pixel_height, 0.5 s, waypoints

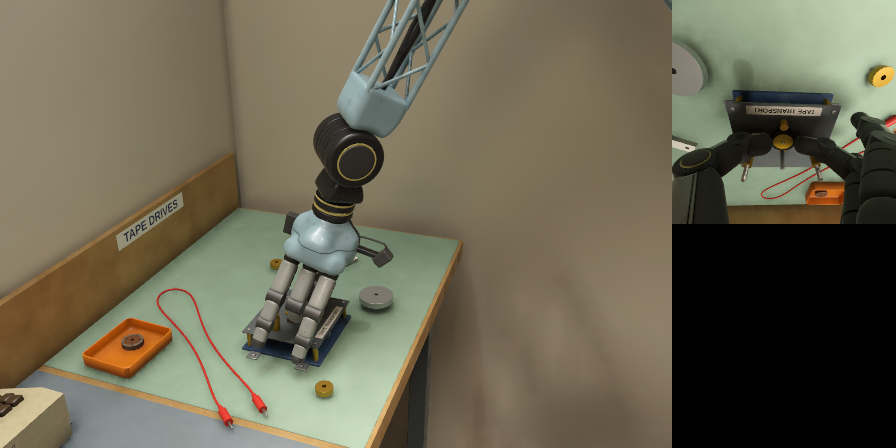R -56 563 858, -24 97 5, -36 -5 -93, 26, tips 0 -27 158, 30 95 176, 0 22 161, -30 103 173. Camera 610, -1 43 90, 100 2 0

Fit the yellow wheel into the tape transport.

R307310047500500500501t500499500i500500500m500501500r500501500
